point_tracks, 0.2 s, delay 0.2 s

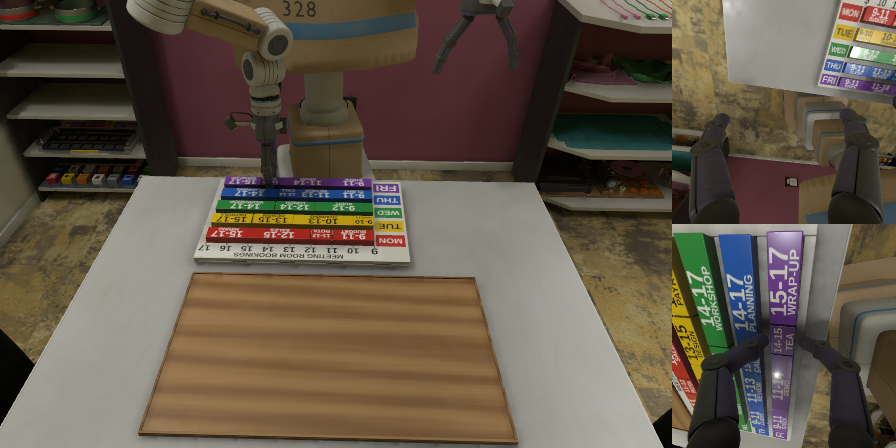R -142 -101 1117, 0 87 50, 3 -50 87, 34, tips 0 -26 146, 0 24 146. L 262 -297 959, -1 78 63, -99 10 -13, 126, tips 0 75 146, 0 -74 147. Base. Camera 661, 0 -78 -63
0: (266.3, 123.5, 1.057)
1: (268.2, 182.0, 1.093)
2: (271.6, 171.6, 1.140)
3: (0.000, -0.026, 0.146)
4: (0.000, 0.024, 0.146)
10: (487.5, -3.8, 0.884)
11: (437.5, 66.2, 0.950)
12: (511.9, 61.7, 0.968)
13: (0.000, 0.075, 0.146)
14: (0.000, -0.074, 0.147)
base: (0.000, 0.000, 0.000)

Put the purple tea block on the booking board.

0: (265.8, 118.5, 1.051)
1: (267.5, 177.6, 1.086)
2: (271.2, 167.0, 1.135)
4: (0.000, 0.026, 0.146)
10: (487.5, -3.7, 0.883)
11: (437.5, 66.2, 0.950)
12: (512.0, 61.8, 0.968)
